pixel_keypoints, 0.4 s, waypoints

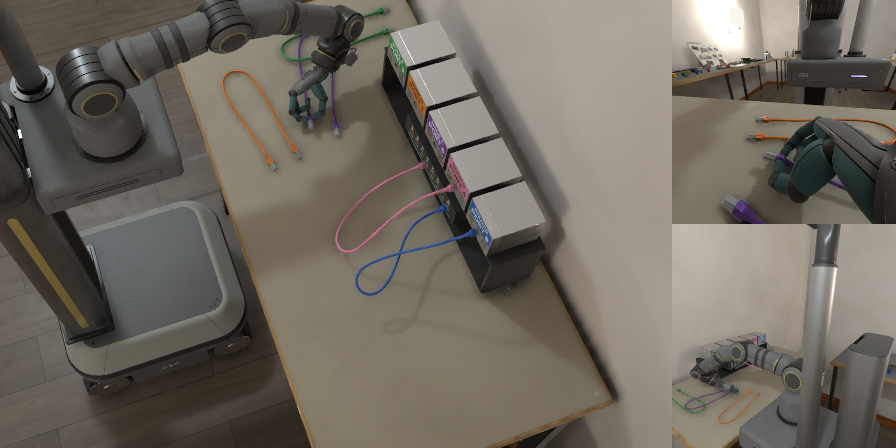R -56 -217 1826, 14 94 31, -98 18 -12, 2, tips 15 29 91, 15 49 92, 6 36 55. Base. Camera 2351, 2 -45 -89

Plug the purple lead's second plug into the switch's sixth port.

R460257494475340495468342495t504527478i507473475m500501498 B500500500
